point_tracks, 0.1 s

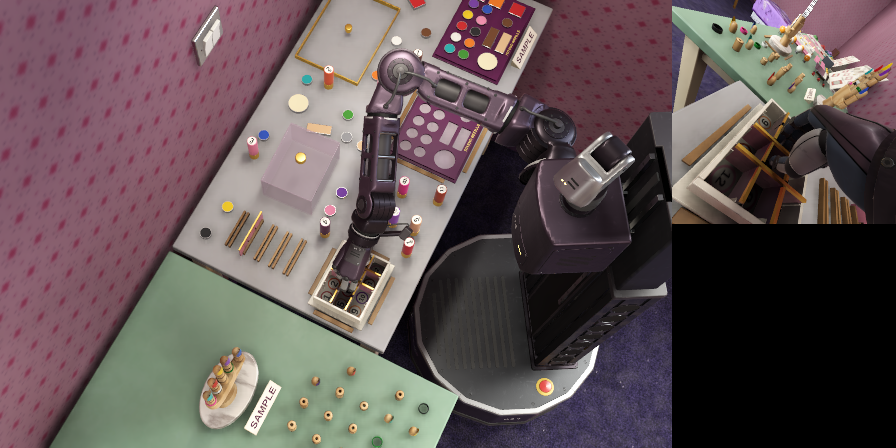R 37 117 1834, -7 40 92, -42 82 -39, 16, tips 12 26 104, 19 55 105, 5 53 106, -8 35 51, -18 34 46. Base. Camera 1801, 2 -35 -94
0: (357.5, 257.5, 1.724)
1: (355.7, 270.8, 1.841)
2: (348.7, 285.0, 1.827)
3: (0.012, 0.026, 0.104)
4: (0.019, 0.055, 0.105)
5: (0.005, 0.053, 0.106)
6: (-0.008, 0.035, 0.051)
7: (-0.018, 0.034, 0.046)
base: (0.000, 0.000, 0.000)

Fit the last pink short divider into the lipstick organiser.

0: (357.4, 253.6, 1.704)
1: (355.7, 267.4, 1.821)
2: (348.5, 281.6, 1.807)
3: (0.012, 0.025, 0.104)
6: (-0.008, 0.035, 0.054)
7: (-0.019, 0.034, 0.048)
